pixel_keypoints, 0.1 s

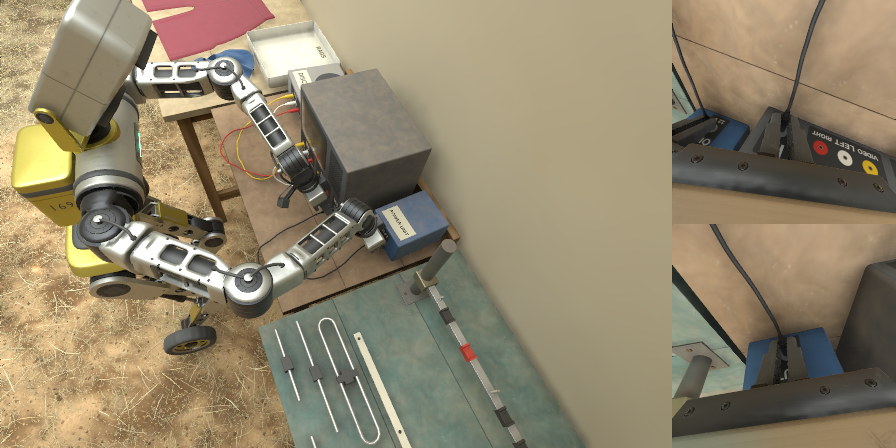R 108 42 1008, 30 31 90, -44 -79 42, 10. L -27 -44 1047, 37 51 78, -40 -67 63, 11. Base. Camera 1732, 7 -50 -86

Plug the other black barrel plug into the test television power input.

R531500502542524504539515500 L476437503492471500495477506 B500500500
